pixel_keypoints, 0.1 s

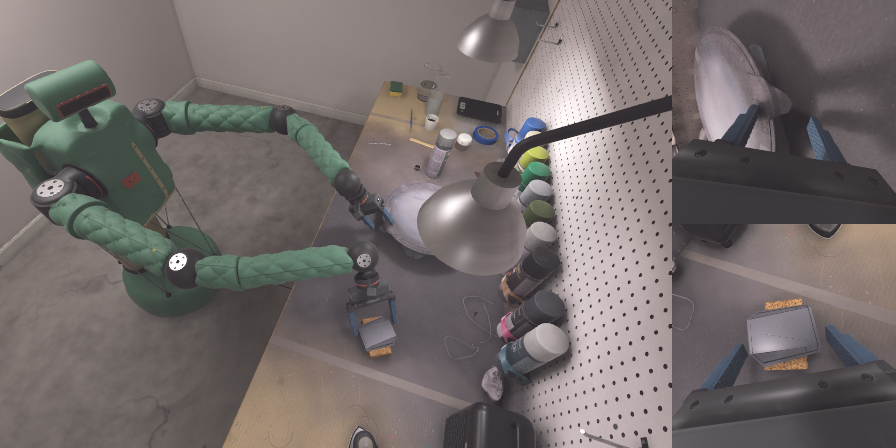R 111 289 964, 18 96 20, -95 22 -23, 110. L 159 -3 1185, 59 61 52, -76 21 62, 69. Camera 985, 5 -60 -80

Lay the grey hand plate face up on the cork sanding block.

R530578487559626489514647486 L524450528533486523551480528
